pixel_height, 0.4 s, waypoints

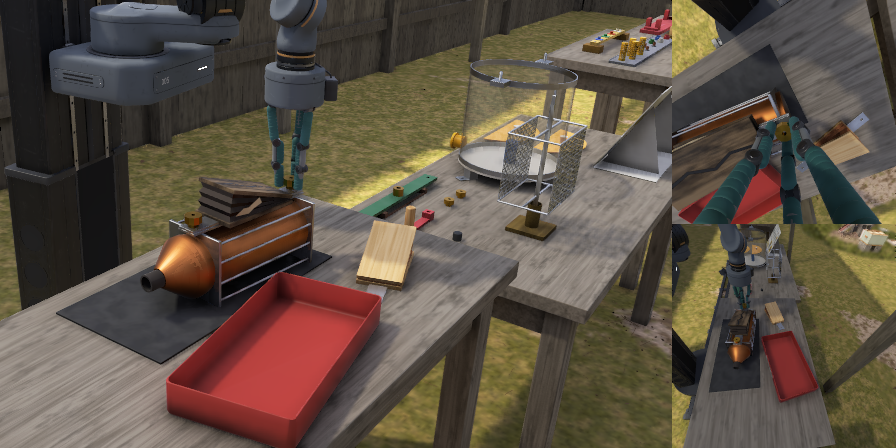R -48 493 1302, 0 100 0, 31 0 95, 25. Base. Camera 638, 3 40 91, 100 -6 0

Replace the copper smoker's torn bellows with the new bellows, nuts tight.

R290177145500398500491 B500500500
